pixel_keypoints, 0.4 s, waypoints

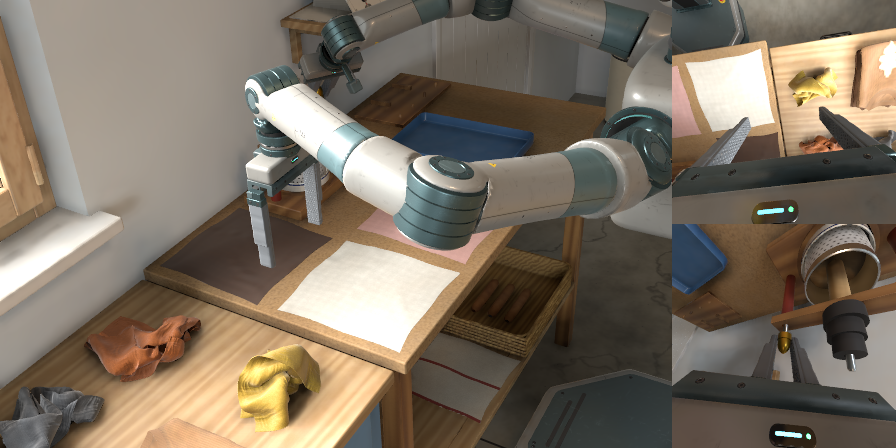R -41 -303 1922, -21 27 94, -92 26 -29, 24. L -73 22 1389, 7 84 54, -53 49 -69, 128. Base. Camera 990, -7 -84 -54

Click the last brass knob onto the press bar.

R492274505486308502477311506 L448424501429553501480486501 B500500500
